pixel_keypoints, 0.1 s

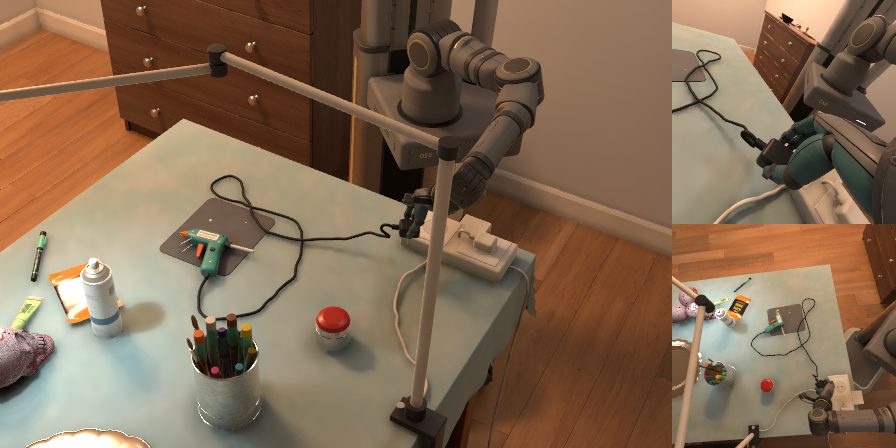R 145 5 1675, -32 74 58, -2 -62 78, 29, tips 15 18 104, 18 60 105, 3 60 105. Camera 1188, 2 -76 -65

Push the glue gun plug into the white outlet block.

R614424505589499513591484506t506547472i498465483m502483493
